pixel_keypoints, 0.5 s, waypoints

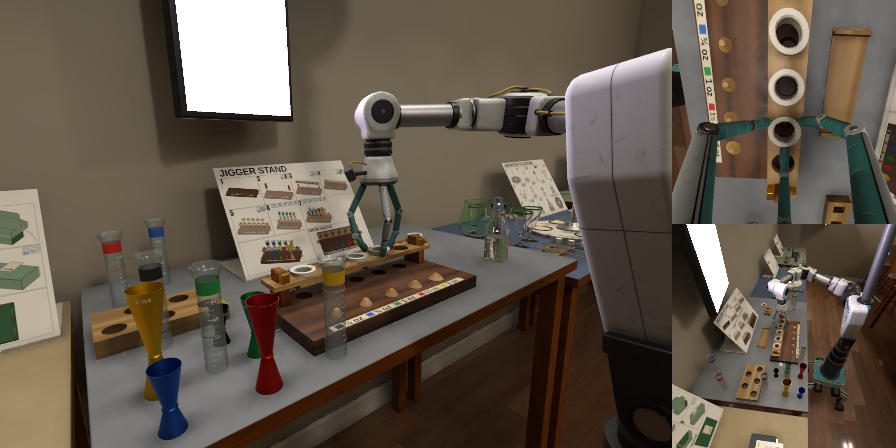R 96 54 796, 3 98 20, -15 -20 97, 48, tips 0 -30 198, 27 16 199, -26 16 199. Base. Camera 308, -3 -98 -21

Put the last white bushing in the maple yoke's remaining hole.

R541451498547537493538525503t500495501i503501500m496502500 B500500500
